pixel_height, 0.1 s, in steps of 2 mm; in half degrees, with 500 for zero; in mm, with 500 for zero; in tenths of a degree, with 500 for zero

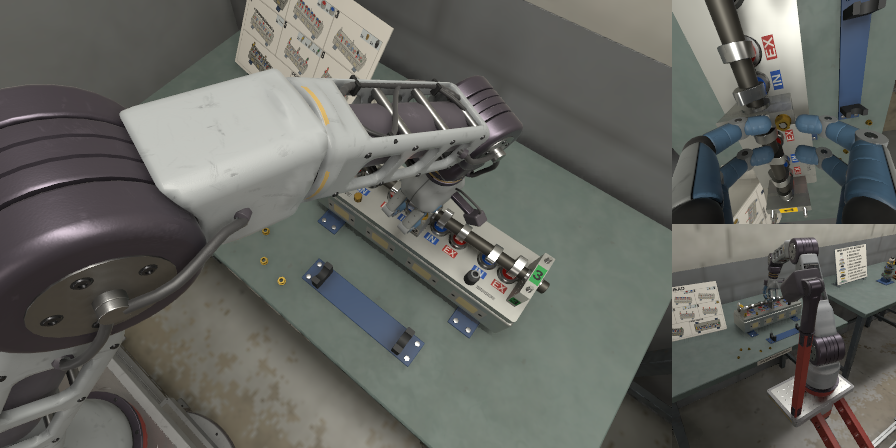R 129 584 302, -8 99 10, -77 0 -64, 23, tips 18 -20 131, 18 19 131, -18 19 130, -18 -19 130. Base. Camera 1639, -1 91 42, 100 1 0

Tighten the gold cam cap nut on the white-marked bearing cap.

R412210530500451500501t500500500i500501500m500500500r500500500
